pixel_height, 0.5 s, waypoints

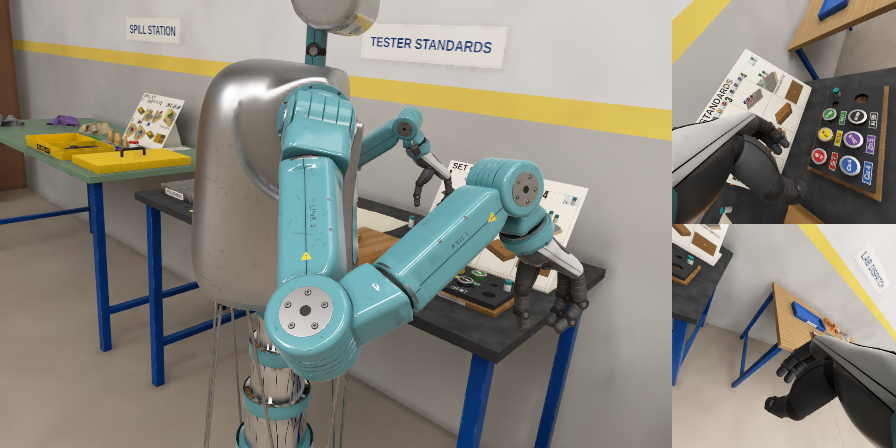R 309 326 660, 0 100 1, 97 -1 26, 34, tips 15 23 125, 21 71 126, 4 72 125. L 276 350 1355, -11 99 0, -97 -10 -23, 54, tips 15 -12 124, 21 -81 125, 4 -81 126. Base. Camera 548, 2 30 95, 100 -8 0

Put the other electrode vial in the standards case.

R539317223499500500501t500500500i500500500m500500500 L429203195499500500501t500500500i500500500m500500500 B519591488
